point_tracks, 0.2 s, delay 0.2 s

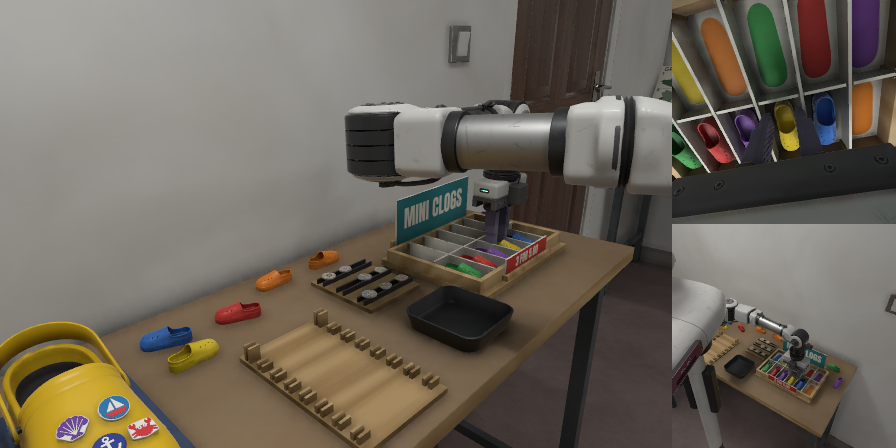R 305 28 924, 3 94 34, 72 -25 64, 26. Base. Camera 385, -3 -94 -33
0: (500.1, 176.2, 0.883)
1: (488.6, 240.8, 0.909)
2: (500.9, 234.2, 0.938)
base: (0.000, 0.000, 0.000)

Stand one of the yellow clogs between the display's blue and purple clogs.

0: (500.7, 175.1, 0.882)
1: (489.7, 239.6, 0.909)
2: (501.0, 233.5, 0.937)
